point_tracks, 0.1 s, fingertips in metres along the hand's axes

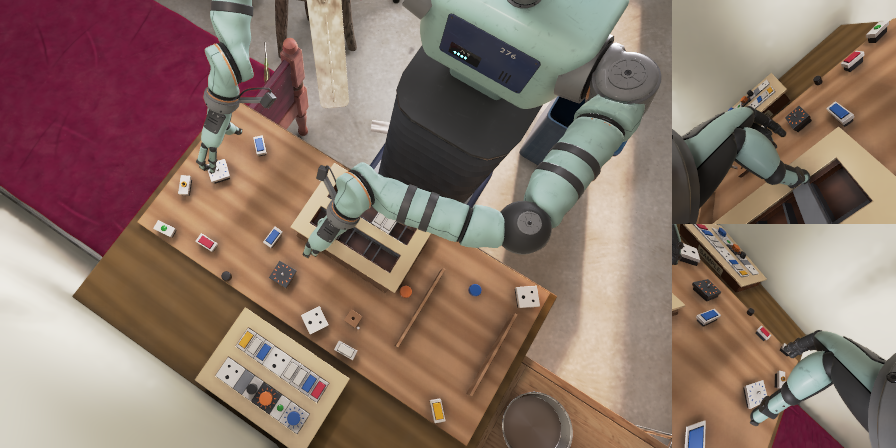R -230 -153 1000, 0 25 97, -55 81 -21, 81, tips 13 -10 103, 18 89 104, 3 90 105. L -40 36 1030, -13 16 98, 53 -82 20, 37, tips 13 -5 105, 13 -73 105, 5 -37 62. Base. Camera 1107, 0 -24 -97
0: (208.7, 122.6, 0.884)
1: (237.9, 129.9, 1.011)
2: (208.6, 167.9, 0.990)
3 thumb: (0.013, -0.010, 0.103)
4 index: (0.018, 0.089, 0.104)
5 middle: (0.003, 0.090, 0.105)
10: (321.6, 231.9, 0.912)
11: (323.3, 228.8, 1.036)
12: (308.7, 251.1, 1.024)
13 thumb: (0.013, -0.005, 0.105)
14 index: (0.013, -0.073, 0.105)
15 middle: (0.005, -0.037, 0.062)
base: (0.000, 0.000, 0.000)

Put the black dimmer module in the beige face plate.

0: (208.2, 123.5, 0.885)
1: (237.4, 130.5, 1.012)
2: (208.2, 168.5, 0.991)
10: (308.7, 255.0, 0.909)
11: (304.5, 244.9, 1.031)
12: (289.8, 267.9, 1.019)
13 thumb: (0.013, -0.005, 0.104)
14 index: (0.013, -0.073, 0.106)
